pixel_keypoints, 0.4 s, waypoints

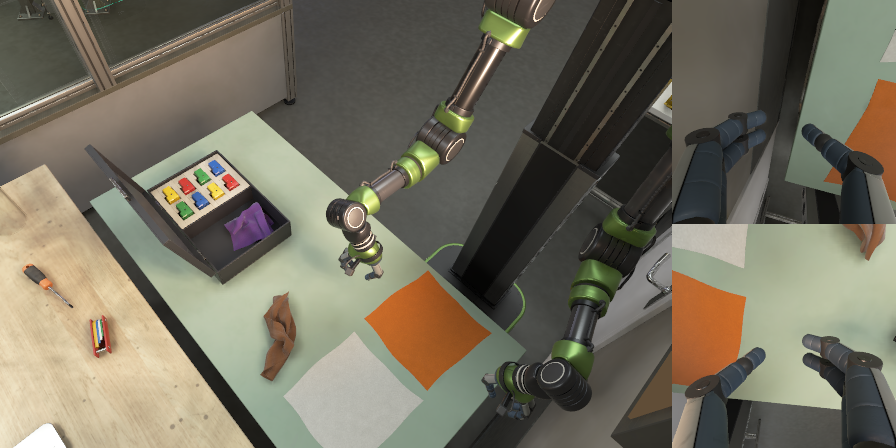R 64 130 1229, -10 53 84, -87 -46 19, 40, tips 0 -29 146, 12 28 147, -12 28 147. L 400 424 1062, 5 66 75, -73 -49 47, 39, tips 0 28 145, 12 -28 146, -12 -27 146. Base. Camera 2084, 3 -55 -83

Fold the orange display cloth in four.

R537551514539586516518577508t500500500i500500500m500500500 L662721534643738533661773520t500501500i500500500m500499501 B500500500
